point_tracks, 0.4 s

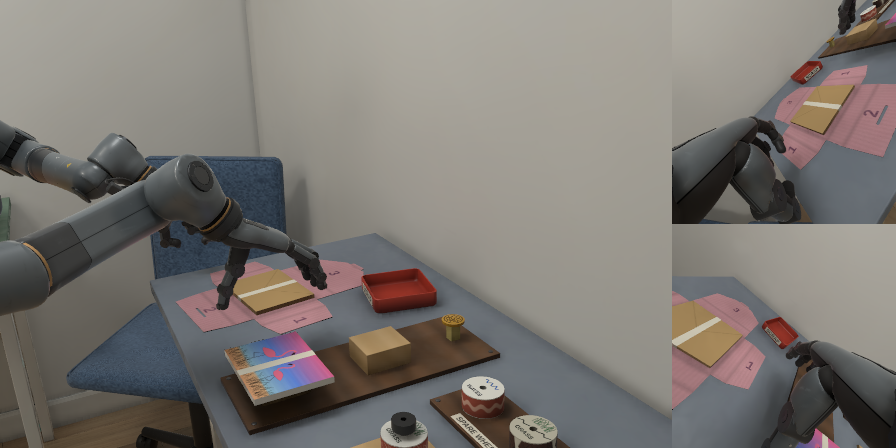R -101 102 1024, 9 94 34, 89 -23 40, 96, tips 17 -25 116, 30 118 116, 6 119 118, -19 119 114. L -280 41 1325, 14 93 34, -98 18 -7, 24, tips 17 -18 108, 26 -74 109, 6 -44 75, -13 -40 67. Base. Camera 511, -6 -94 -33
0: (257.9, 216.1, 0.983)
1: (231.6, 301.4, 1.001)
2: (302.9, 280.6, 1.047)
3: (0.017, -0.025, 0.116)
4: (0.030, 0.118, 0.116)
5: (0.006, 0.119, 0.118)
6: (-0.019, 0.119, 0.114)
10: (177.9, 185.6, 1.285)
11: (180.4, 245.9, 1.324)
12: (202.8, 241.9, 1.326)
13: (0.017, -0.018, 0.108)
14: (0.026, -0.074, 0.109)
15: (0.006, -0.044, 0.075)
16: (-0.013, -0.040, 0.067)
base: (0.000, 0.000, 0.000)

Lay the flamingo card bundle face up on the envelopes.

0: (260.7, 236.0, 0.897)
1: (231.3, 328.5, 0.915)
2: (310.0, 305.7, 0.959)
4: (0.031, 0.118, 0.116)
5: (0.006, 0.120, 0.117)
10: (177.8, 185.5, 1.284)
11: (180.1, 245.9, 1.323)
12: (202.8, 241.8, 1.326)
14: (0.026, -0.075, 0.109)
15: (0.006, -0.044, 0.076)
